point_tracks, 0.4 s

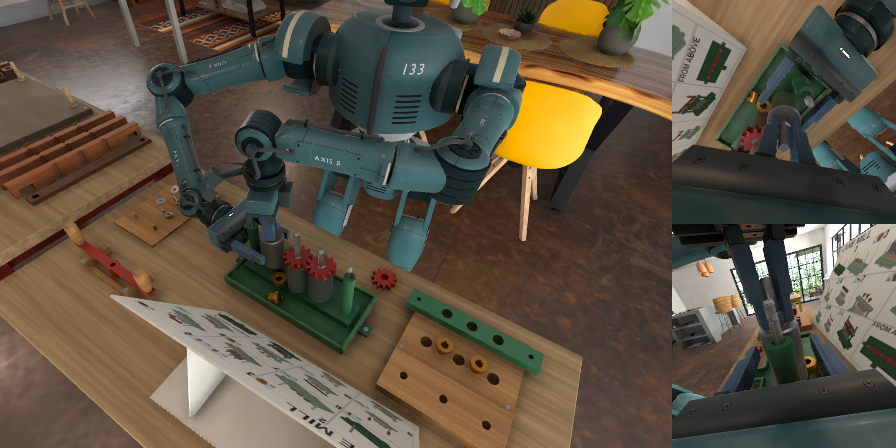R -130 43 738, 85 42 -33, -53 59 -61, 70. L -125 11 702, -5 70 71, 10 -71 70, 16. Base. Camera 1475, 5 -70 -72
0: (226.5, 219.8, 0.778)
1: (284.5, 230.9, 0.765)
2: (256.1, 258.8, 0.710)
10: (264.4, 180.1, 0.617)
11: (272.1, 222.3, 0.715)
12: (267.9, 235.6, 0.690)
base: (0.000, 0.000, 0.000)

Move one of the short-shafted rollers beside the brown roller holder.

0: (224.4, 218.5, 0.780)
1: (282.2, 229.5, 0.768)
2: (253.7, 257.2, 0.713)
10: (264.3, 178.2, 0.614)
11: (271.0, 223.7, 0.707)
12: (268.6, 231.2, 0.693)
